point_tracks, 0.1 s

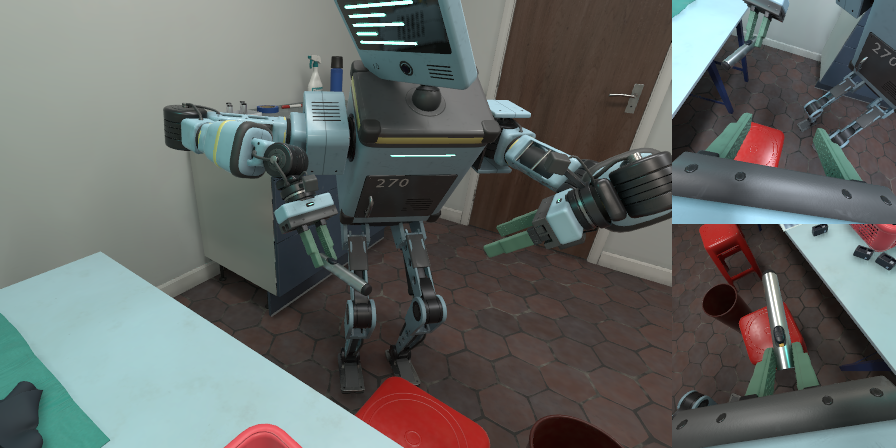R -23 67 717, 37 93 -9, -78 26 -57, 23. L 279 25 624, -65 36 66, 56 -35 75, 80. Camera 1222, 3 -90 -44
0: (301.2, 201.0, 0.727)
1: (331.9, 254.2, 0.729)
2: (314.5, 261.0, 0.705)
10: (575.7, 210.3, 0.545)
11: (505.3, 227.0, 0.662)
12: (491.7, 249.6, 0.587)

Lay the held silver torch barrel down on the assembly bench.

0: (279.4, 200.0, 0.735)
1: (301.5, 256.0, 0.725)
2: (292.3, 258.6, 0.715)
10: (575.4, 210.4, 0.545)
11: (505.1, 227.1, 0.662)
12: (491.5, 249.7, 0.587)
